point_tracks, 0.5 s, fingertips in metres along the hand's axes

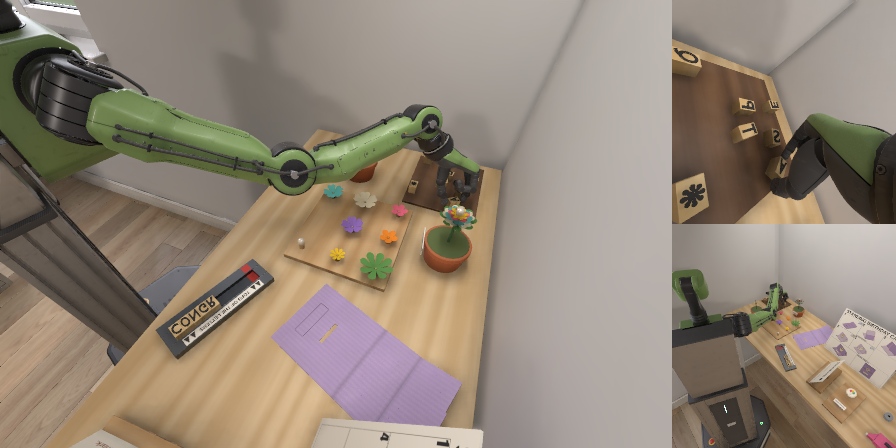R 289 -62 774, 7 88 48, 98 -14 13, 18, tips 15 23 124, 15 70 125, 6 43 74, -10 41 66. Base. Camera 565, -1 -67 -74
0: (459.0, 149.0, 0.717)
1: (445.8, 198.6, 0.771)
2: (460.5, 196.5, 0.776)
3 thumb: (0.015, 0.023, 0.124)
4 index: (0.015, 0.070, 0.125)
5 middle: (0.006, 0.043, 0.074)
6 ring: (-0.010, 0.041, 0.066)
base: (0.000, 0.000, 0.000)

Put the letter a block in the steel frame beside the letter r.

0: (459.0, 149.1, 0.717)
1: (447.6, 198.5, 0.772)
2: (458.8, 196.8, 0.776)
3 thumb: (0.015, 0.030, 0.124)
4 index: (0.015, 0.064, 0.125)
5 middle: (0.006, 0.043, 0.075)
6 ring: (-0.010, 0.040, 0.065)
